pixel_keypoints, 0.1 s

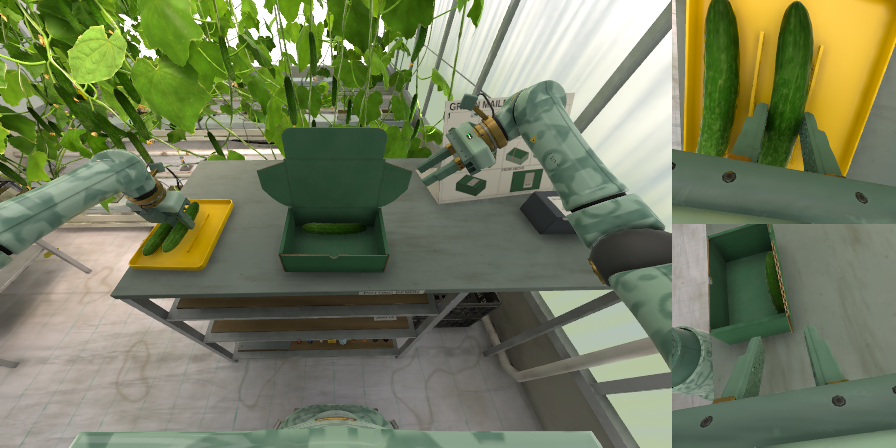R 210 -117 522, -72 45 53, 2 -75 66, 40. L -424 0 620, 0 51 86, 100 5 -3, 32. Base. Head 0 49. Camera 512, 0 -66 -75

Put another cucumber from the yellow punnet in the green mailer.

R643374499 L320446441359491449344488454
